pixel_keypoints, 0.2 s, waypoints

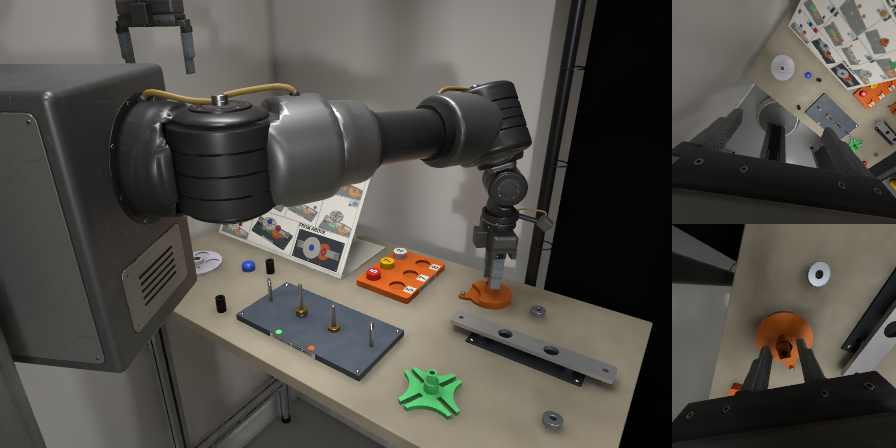R 324 111 1010, 3 90 43, -3 43 -90, 35. L -337 -300 933, 2 91 42, 99 5 -16, 110. Base. Camera 586, -2 -91 -42

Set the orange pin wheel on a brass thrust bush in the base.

R660500500652575484655582516 L313163500 B500500500
